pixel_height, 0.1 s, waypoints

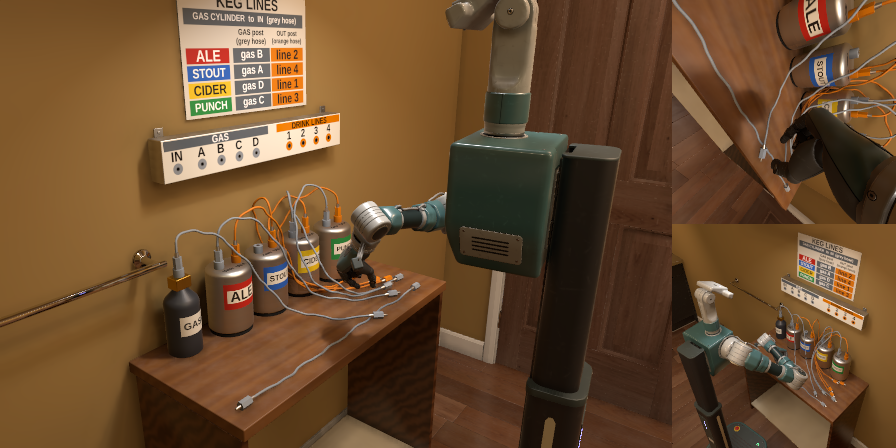R 75 579 1240, 45 83 33, -85 28 44, 16, tips 15 25 124, 15 69 126, 6 44 74, -10 41 66, -21 39 59. Base. Camera 727, 0 32 95, 100 -1 0

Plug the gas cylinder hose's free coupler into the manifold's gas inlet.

R365285136504510497501t499500500i500499499m500500500r500500499l500500500 B499501500
